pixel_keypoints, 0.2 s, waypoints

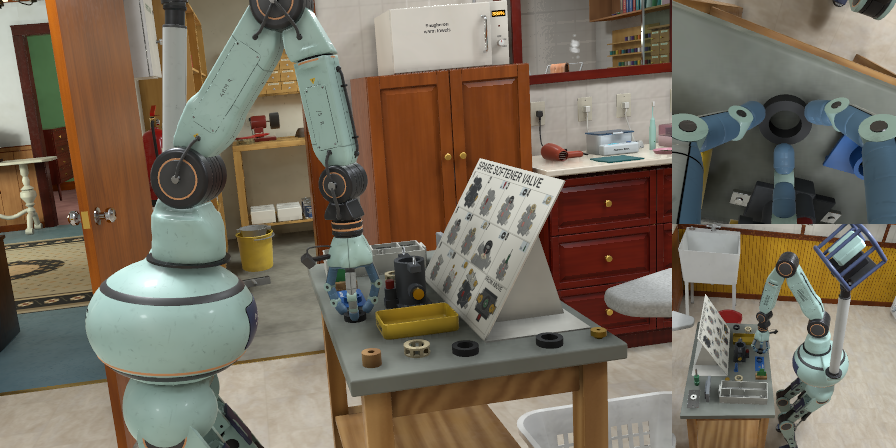R 36 166 1354, 9 98 19, 5 -20 98, 37, tips 0 -25 147, 23 14 147, -23 13 147. Base. Camera 449, -9 -98 -19

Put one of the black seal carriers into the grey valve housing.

R511513496516606504517599488t500508497i490494496m509495496 B500500500
